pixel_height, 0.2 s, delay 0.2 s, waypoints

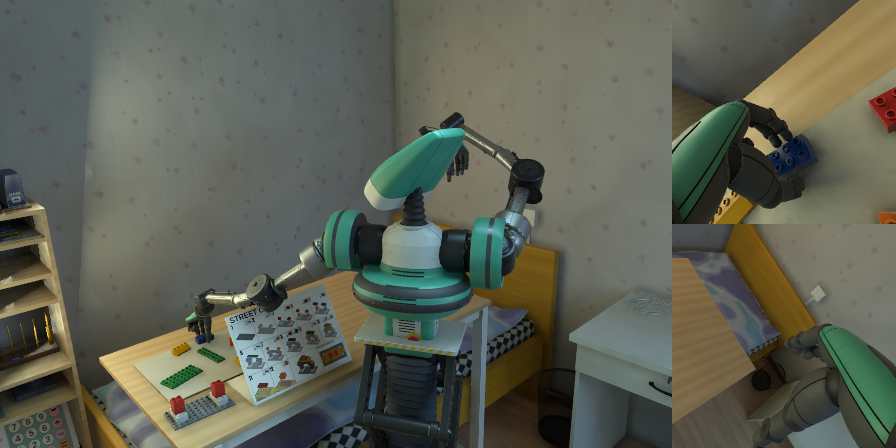R 400 383 1911, 0 100 0, 36 0 93, 96, tips 15 -12 123, 21 106 124, 4 106 125, -13 107 122, -28 104 102. L -539 948 1844, 2 100 0, 62 -1 -79, 43, tips 15 -18 124, 24 -76 125, 6 -76 125, -10 -40 66, -22 -39 60. Base. Camera 971, -1 27 96, 100 4 0

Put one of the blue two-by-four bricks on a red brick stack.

R451175587500500500500 L204336024500501500468t502465490i498521496m500520495r500500497l501500497 B500500500
